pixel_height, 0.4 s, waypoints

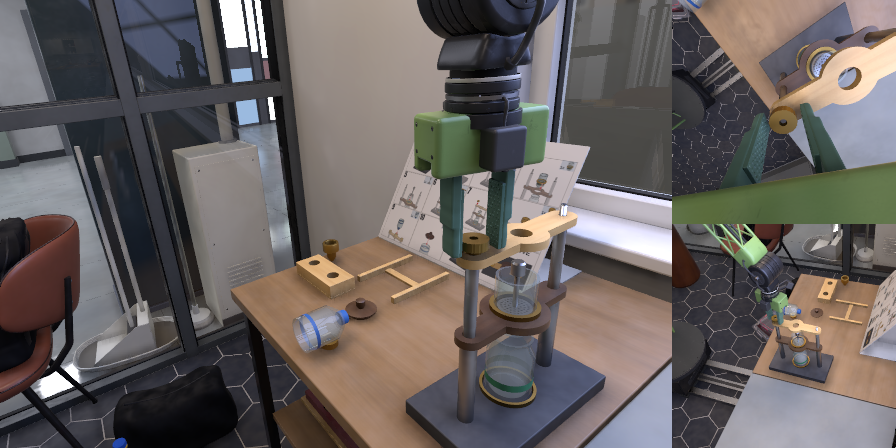R 127 193 387, 0 100 0, 96 0 27, 39. Base. Camera 445, -3 37 93, 100 8 0

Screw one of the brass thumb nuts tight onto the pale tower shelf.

R473248252500425500500
